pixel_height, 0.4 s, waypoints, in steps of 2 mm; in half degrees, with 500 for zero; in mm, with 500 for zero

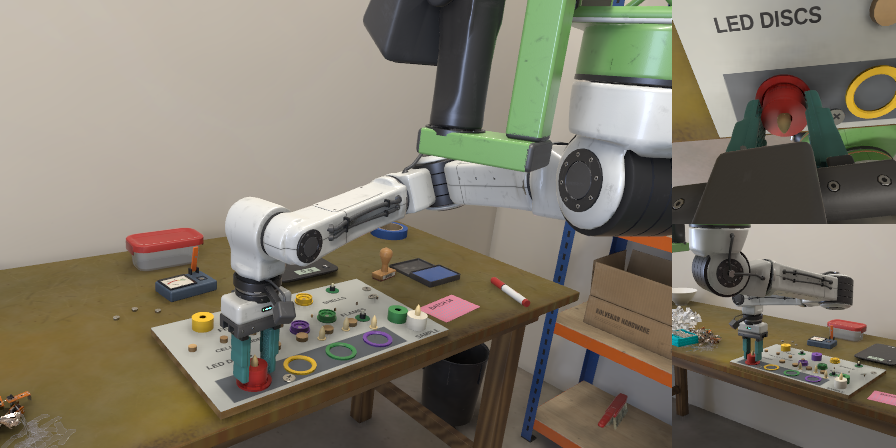R -91 453 714, 0 100 0, 73 0 68, 38. Camera 1234, 2 29 96, 100 -7 0

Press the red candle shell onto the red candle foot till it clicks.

R253376382500500500489
